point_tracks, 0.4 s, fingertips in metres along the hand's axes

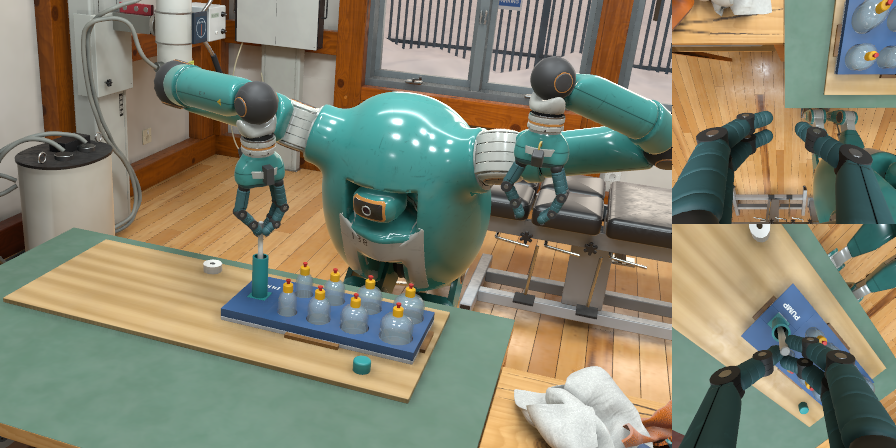R -134 5 1385, -1 88 47, 87 -23 44, 0, tips 0 -9 145, 12 10 148, -12 3 144. L 344 -21 1345, -6 93 36, -92 -19 34, 24, tips 0 21 145, 12 -20 146, -12 -20 146. Base. Camera 690, 6 -93 -36
0: (258.3, 164.8, 1.329)
1: (255.9, 227.0, 1.380)
2: (266.0, 224.5, 1.389)
3 thumb: (0.000, -0.009, 0.145)
4 index: (0.012, 0.010, 0.148)
5 middle: (-0.012, 0.003, 0.144)
10: (541.3, 144.9, 1.302)
11: (518.3, 208.7, 1.353)
12: (543.4, 213.3, 1.338)
13 thumb: (0.000, 0.021, 0.145)
14 index: (0.012, -0.020, 0.146)
15 middle: (-0.012, -0.020, 0.146)
base: (0.000, 0.000, 0.000)

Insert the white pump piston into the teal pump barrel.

0: (257.8, 184.0, 1.342)
1: (255.4, 245.0, 1.393)
2: (265.4, 242.4, 1.402)
3 thumb: (0.000, -0.002, 0.142)
4 index: (0.012, -0.003, 0.142)
5 middle: (-0.012, 0.002, 0.144)
10: (541.3, 144.9, 1.302)
11: (518.3, 208.7, 1.353)
12: (543.3, 213.2, 1.338)
13 thumb: (0.000, 0.021, 0.146)
15 middle: (-0.012, -0.021, 0.146)
